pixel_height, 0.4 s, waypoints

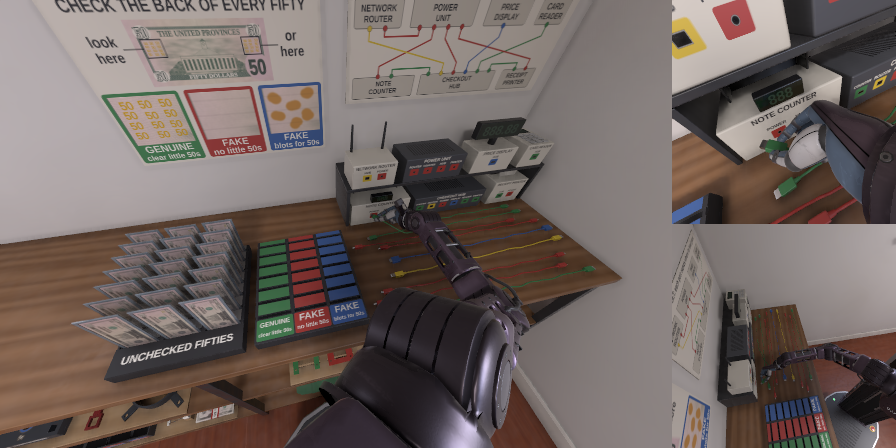R 149 540 573, -74 61 28, 45 14 88, 5, tips 13 26 104, 13 50 105, 6 38 53, -8 34 48, -18 34 44. Base. Head -52 45. Camera 623, 0 71 71, 100 0 0

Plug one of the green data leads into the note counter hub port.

R386218081496534494495t501511497i501490497m500500499r500500500l500501499 B500500500 E501500
